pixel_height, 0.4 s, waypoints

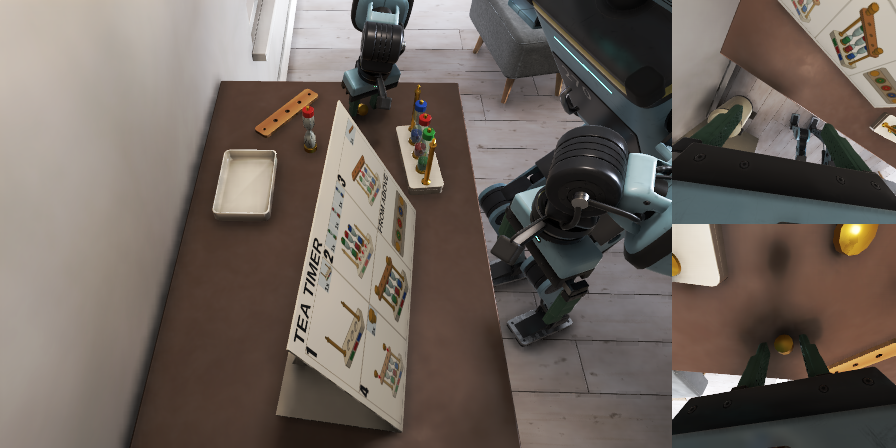R 53 782 907, -12 96 25, -90 0 -44, 42. L 250 602 355, 0 100 0, -33 0 94, 110. Base. Camera 809, -1 80 59, 100 1 0

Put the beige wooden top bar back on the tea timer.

R362108017500500500474 L527276207 B500500500
